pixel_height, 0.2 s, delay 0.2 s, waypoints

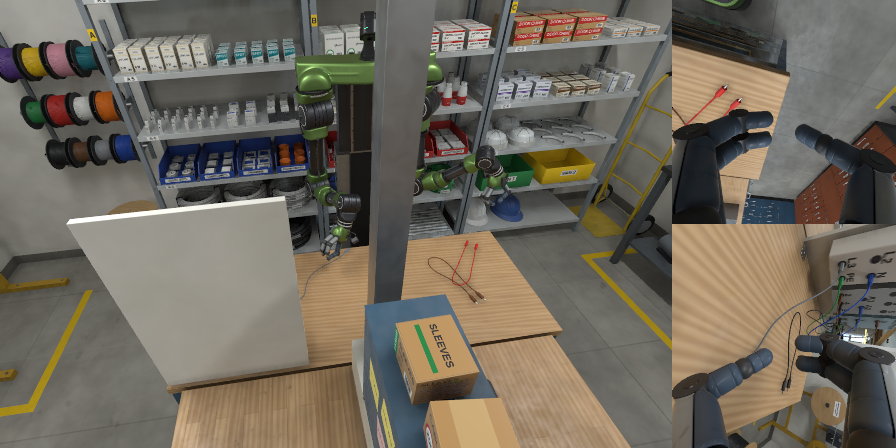R -73 1008 1042, -52 50 -70, -28 -87 -41, 21, tips 0 -20 130, 12 19 131, -12 18 130. L 664 962 1308, 7 97 -21, 95 0 31, 22, tips 0 20 130, 12 -19 131, -12 -19 130. Base. Camera 1113, -2 63 78, 100 3 0

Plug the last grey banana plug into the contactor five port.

R333250092490563447499t500501499i500500500m500500500 L494203152500501500500t500500500i500499499m500499500 B500500500
